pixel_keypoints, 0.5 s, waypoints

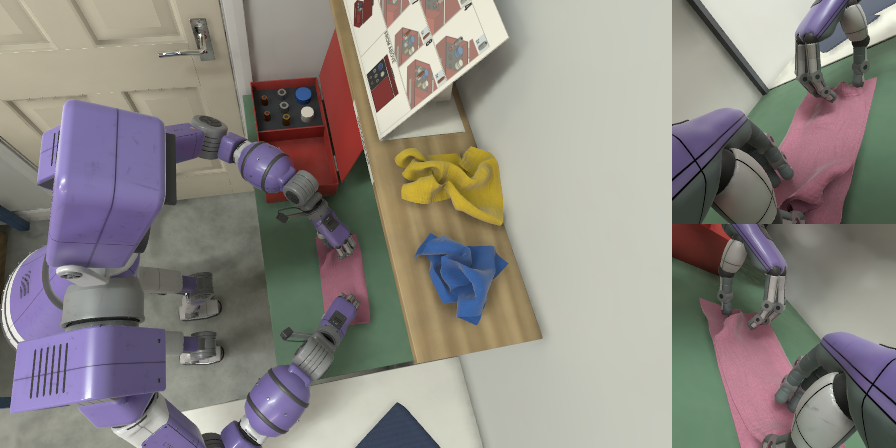R 5 230 1085, 3 16 99, 57 -81 12, 31, tips 15 24 124, 21 70 125, 4 70 125, -12 71 121. L -3 73 1143, 8 50 86, -76 -53 38, 31, tips 15 -23 124, 21 -70 126, 4 -70 125, -13 -70 122. Base. Camera 1113, 11 -35 -93

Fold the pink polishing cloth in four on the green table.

R499628505495638504507612505t500500500i500500500m500501500 L495509503491531504507549501t500500500m500500500r500500500 B500500500
